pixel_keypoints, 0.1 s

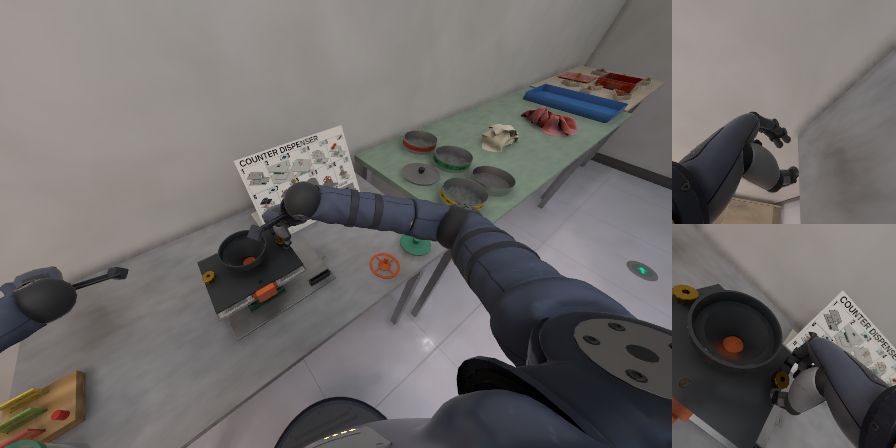R -148 42 632, -1 68 73, -71 -52 47, 18, tips 16 23 124, 15 68 126, 7 45 69, -10 41 61, -21 41 56. L -638 172 538, -49 64 59, 66 72 -22, 38, tips 15 -20 124, 24 -73 126, 6 -73 125, -10 -40 66, -21 -39 60. Base. Head -21 47. Camera 662, 0 -68 -73

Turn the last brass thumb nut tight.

R436473500448527503441517497t487503500i513497500m500500499r500500500l500500500 L210570501226624502218598499t500500500m500500500r500500499l500500500 B500500500
